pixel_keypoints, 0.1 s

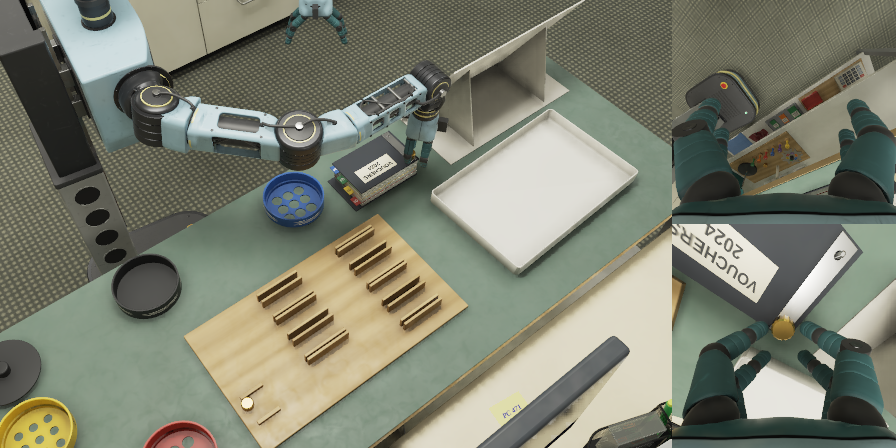R 190 -163 1610, -1 58 82, 27 -78 56, 32, tips 19 -24 131, 19 24 131, -19 24 131, -19 -23 131. L -51 -485 1807, 0 57 82, 100 0 1, 112, tips 19 72 127, 19 -72 127, -19 -72 127, -19 73 127. Base. Camera 1297, 0 -58 -81

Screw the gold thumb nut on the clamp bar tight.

R585333505584397506577377503t500500500i500500500m500500500r500500499 L479161500t500501500i500500500m500500500r500500500 B500500500
